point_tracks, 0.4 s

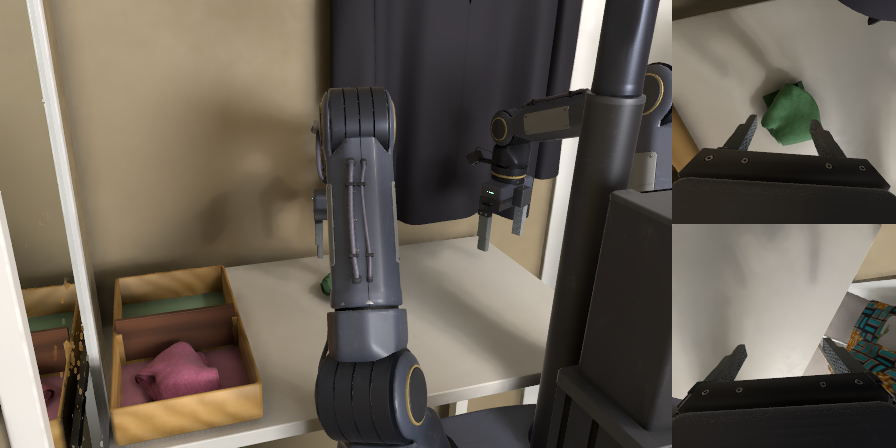R 332 25 1228, -1 92 38, 74 -25 63, 110. L 13 52 1183, -1 93 37, 100 -1 6, 76. Base. Camera 580, 1 -93 -38
0: (507.1, 178.6, 1.182)
1: (480.8, 244.0, 1.187)
2: (517.7, 227.2, 1.269)
10: (342.3, 191.0, 1.139)
11: (366.1, 249.2, 1.186)
12: (316.9, 250.0, 1.181)
base: (0.000, 0.000, 0.000)

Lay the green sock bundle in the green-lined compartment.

0: (507.0, 178.6, 1.182)
1: (480.8, 244.0, 1.188)
2: (517.6, 227.2, 1.269)
10: (348.7, 188.7, 1.126)
11: (366.7, 242.0, 1.198)
12: (327.6, 254.2, 1.144)
